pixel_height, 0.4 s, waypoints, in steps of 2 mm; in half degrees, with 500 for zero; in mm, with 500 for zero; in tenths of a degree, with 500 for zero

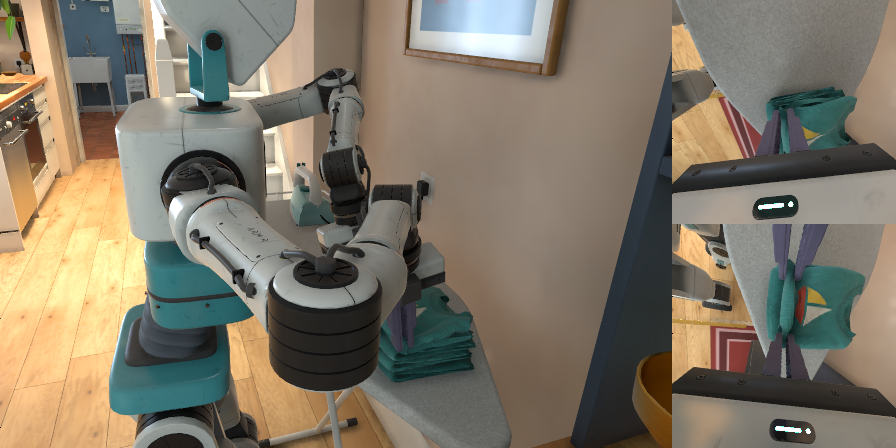R 118 475 675, 14 96 23, 94 -20 28, 8. L 78 476 785, 25 96 -9, 91 -20 36, 13. Base. Camera 1434, 1 38 93, 100 -2 0

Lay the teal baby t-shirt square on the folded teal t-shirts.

R401341477500500501512 L372304477500500500510 B500500500
